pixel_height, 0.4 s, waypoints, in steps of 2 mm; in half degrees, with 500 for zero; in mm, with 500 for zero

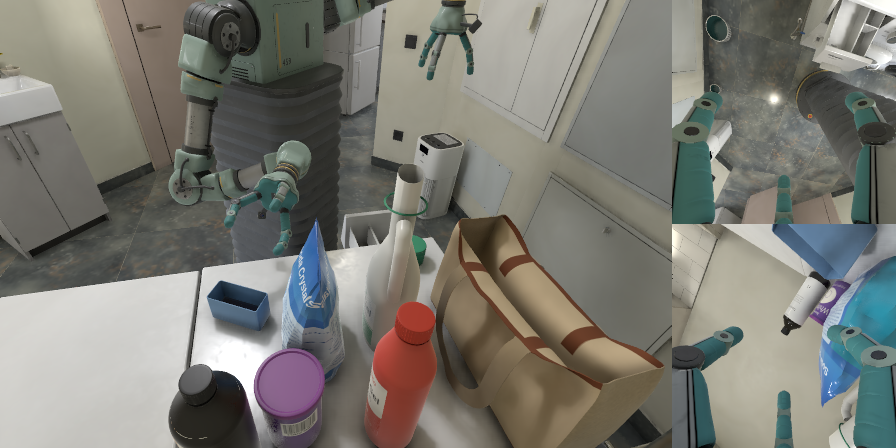R -136 399 509, -17 8 -98, 98 5 -17, 108, tips 0 -59 147, 54 31 147, -56 33 147. L 297 231 1021, 0 100 0, -54 0 -84, 142, tips 0 82 147, 71 -41 147, -71 -41 147. Camera 1432, 1 61 79, 100 -2 0

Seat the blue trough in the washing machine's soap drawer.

R216268512528481478476t500508500i490495500m514491500 L440068601500500500500
